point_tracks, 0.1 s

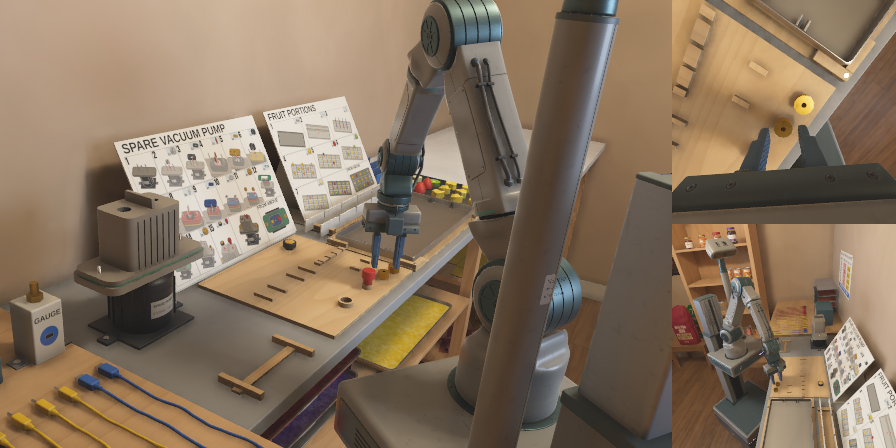R 103 78 1273, -9 93 36, 99 4 14, 35. Base. Camera 563, 9 -93 -35
0: (391.7, 206.4, 1.231)
1: (371.6, 260.1, 1.270)
2: (397.4, 261.0, 1.277)
base: (0.000, 0.000, 0.000)

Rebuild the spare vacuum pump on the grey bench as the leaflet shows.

0: (391.3, 208.9, 1.232)
1: (371.3, 262.5, 1.271)
2: (397.0, 263.4, 1.279)
